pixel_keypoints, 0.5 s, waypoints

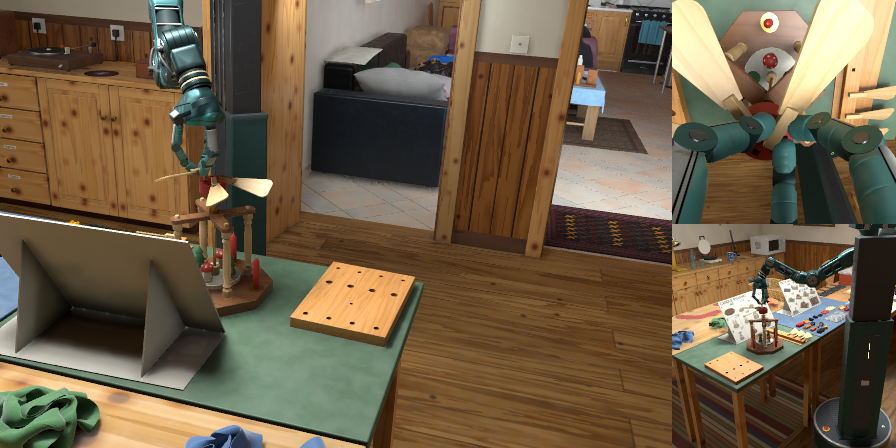R -278 -117 1364, -8 92 39, -68 -34 65, 11, tips 0 -16 152, 10 6 151, -11 6 151. Base. Camera 1502, 5 -92 -38

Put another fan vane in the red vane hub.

R364330502367419503360415498t500508496i496498498m502499499 B500500500
